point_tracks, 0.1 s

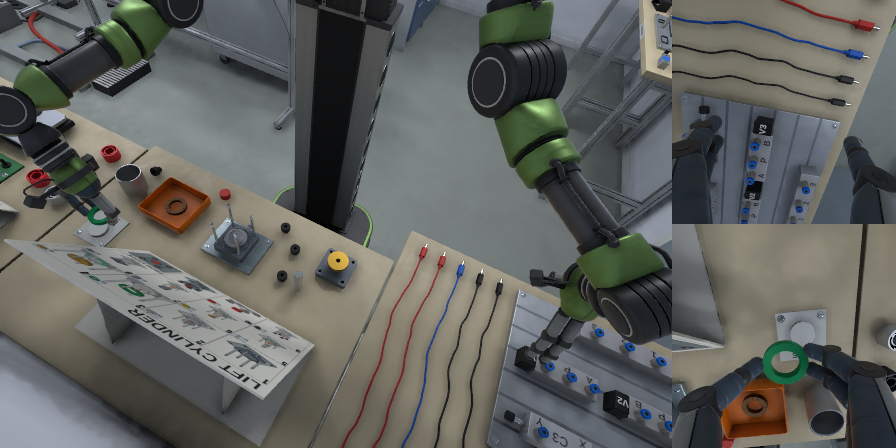R -490 -22 740, -13 55 82, -88 -44 16, 42, tips 0 -30 145, 12 29 146, -12 30 146. L 371 168 646, -10 56 82, 35 -75 55, 126, tips 0 75 145, 12 -74 147, -12 -74 147. Base. Camera 726, 10 -56 -82
0: (71.3, 173.7, 0.641)
1: (110.7, 218.8, 0.735)
2: (87.5, 205.7, 0.745)
3: (0.000, -0.030, 0.145)
4: (0.012, 0.029, 0.146)
5: (-0.012, 0.030, 0.146)
10: (585.2, 288.6, 0.547)
11: (541.3, 281.4, 0.686)
12: (538.4, 354.0, 0.605)
13: (0.000, 0.075, 0.145)
14: (0.012, -0.074, 0.147)
15: (-0.012, -0.074, 0.147)
base: (0.000, 0.000, 0.000)

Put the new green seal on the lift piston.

0: (98.7, 165.3, 0.617)
1: (133.1, 211.3, 0.712)
2: (114.6, 201.1, 0.720)
3: (0.000, -0.019, 0.142)
4: (0.012, 0.021, 0.145)
5: (-0.012, 0.020, 0.144)
10: (585.5, 288.6, 0.547)
11: (541.5, 281.4, 0.686)
12: (538.7, 354.0, 0.605)
